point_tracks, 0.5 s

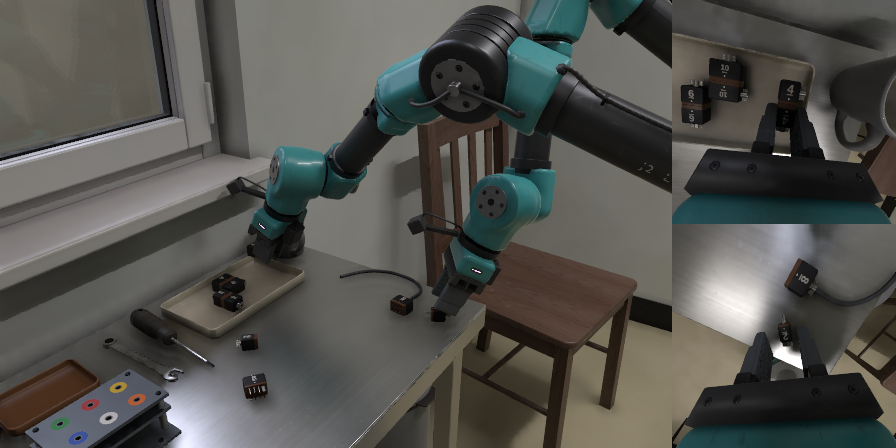R 182 123 961, -39 83 40, 6 -41 91, 34. L -128 50 1100, -32 73 60, 58 -36 73, 20. Camera 1313, -3 -91 -41
0: (481.1, 238.0, 0.913)
1: (447.3, 306.2, 0.937)
2: (443.5, 289.0, 0.986)
10: (283.9, 201.6, 1.028)
11: (274.0, 245.3, 1.115)
12: (260.0, 253.6, 1.086)

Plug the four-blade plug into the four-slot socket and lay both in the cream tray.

0: (479.8, 250.4, 0.923)
1: (445.2, 311.9, 0.963)
2: (443.9, 305.3, 0.981)
10: (280.9, 219.2, 1.048)
11: (274.2, 259.3, 1.141)
12: (254.9, 270.9, 1.100)
